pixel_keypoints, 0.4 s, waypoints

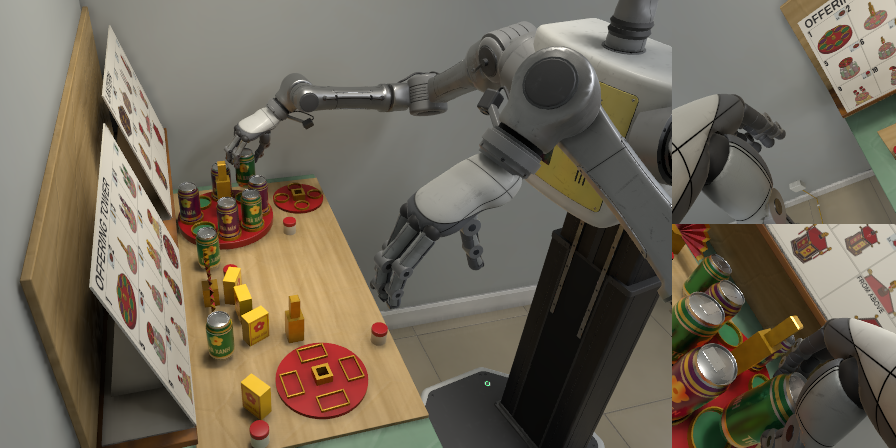R -243 -170 1572, -35 72 61, -75 18 -64, 47, tips 13 18 134, 26 80 135, 7 81 135, -11 46 60. L 107 52 674, -3 81 59, 90 -23 37, 104, tips 9 10 133, 25 -112 135, 7 -113 135, -11 -113 131. Base. Camera 948, 4 -81 -59

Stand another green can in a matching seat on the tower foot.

R423366513418418509402421515t500521496i499490498m500490498r500499501 L607433499636546500546588500 B500501500
